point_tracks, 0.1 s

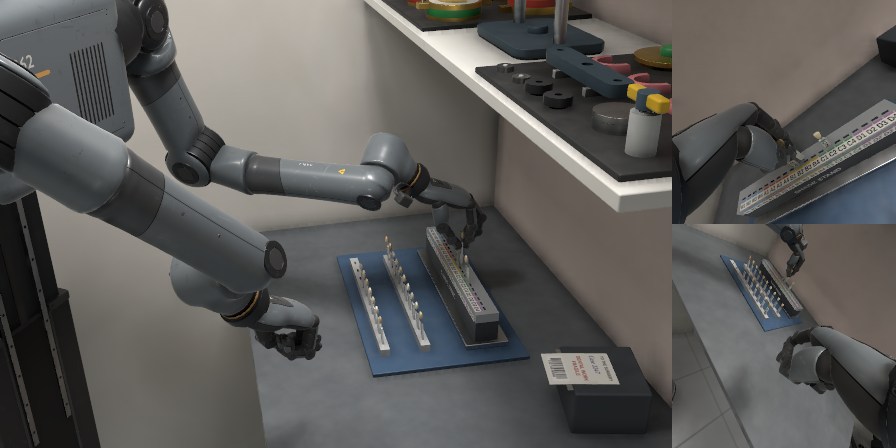R -70 194 1078, 4 90 44, 78 -30 54, 0, tips 36 77 95, 30 110 121, 6 41 65, -13 37 59. L 225 31 1452, 20 85 49, -96 26 -7, 6, tips 24 -44 122, 24 -57 124, 6 -76 125, -15 -76 121. Base. Camera 804, -4 -90 -44
0: (277.3, 289.4, 1.026)
1: (277.9, 367.8, 1.073)
2: (289.9, 361.9, 1.084)
3: (0.036, 0.077, 0.095)
4: (0.030, 0.110, 0.121)
5: (0.006, 0.041, 0.065)
6: (-0.013, 0.037, 0.059)
10: (448.8, 182.5, 1.393)
11: (450.2, 241.4, 1.451)
12: (463.6, 237.7, 1.453)
13: (0.024, -0.044, 0.122)
14: (0.024, -0.057, 0.124)
15: (0.006, -0.076, 0.125)
16: (-0.015, -0.076, 0.121)
base: (0.000, 0.000, 0.000)

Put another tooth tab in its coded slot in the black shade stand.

0: (277.2, 289.4, 1.026)
1: (277.9, 367.8, 1.073)
2: (289.8, 361.9, 1.083)
4: (0.029, 0.110, 0.121)
5: (0.006, 0.040, 0.065)
10: (448.1, 185.5, 1.396)
11: (451.1, 243.8, 1.454)
12: (461.4, 240.9, 1.455)
13: (0.026, -0.058, 0.116)
14: (0.023, -0.044, 0.119)
15: (0.006, -0.075, 0.125)
16: (-0.016, -0.076, 0.121)
